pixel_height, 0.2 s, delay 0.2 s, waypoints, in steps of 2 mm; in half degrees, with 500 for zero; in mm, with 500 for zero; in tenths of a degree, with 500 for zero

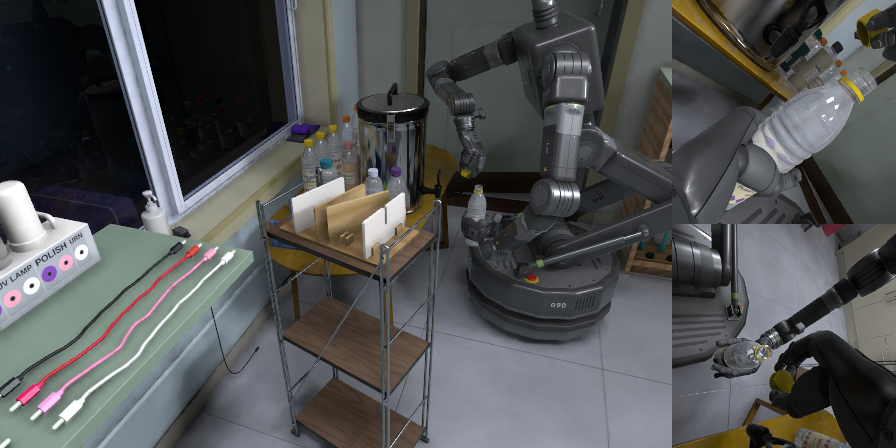R 401 689 1471, -28 96 -2, 54 14 -83, 23, tips 15 27 125, 24 64 125, 6 67 126, -10 43 56, -22 42 51. L 457 863 1480, 46 5 89, 89 1 -46, 27, tips 17 -22 124, 24 -74 128, 5 -54 117, -13 -56 118, -28 -91 108. Base. Camera 1278, -3 51 86, 100 6 0

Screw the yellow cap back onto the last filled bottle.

R471173292506464490485t500516495i499495499m500491497r500500500l501498502 L477213208499500500485t500492499i500503500m500505497r500504498l501499500 B500500500
